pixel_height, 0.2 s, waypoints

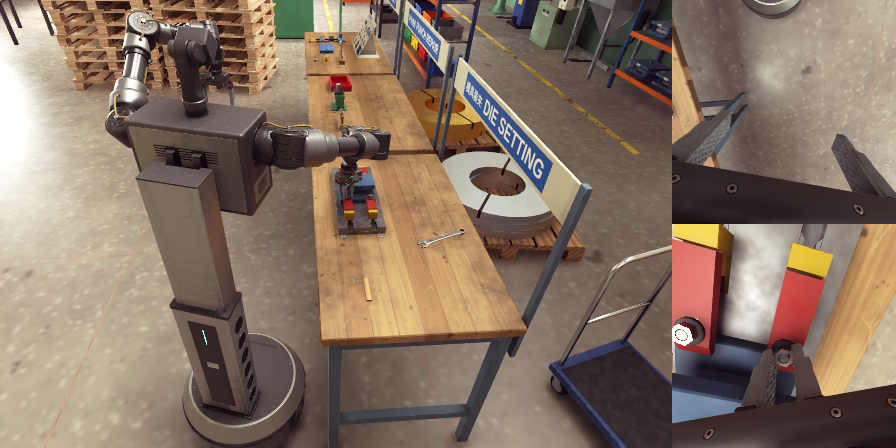R 66 1062 1536, 0 100 -1, -85 0 -52, 18. L -481 717 1716, 0 100 0, -97 0 24, 110. Base. Camera 1163, 1 62 78, 100 -1 0

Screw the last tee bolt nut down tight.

R347193105500533500482 L218100446500500500500 B500500500
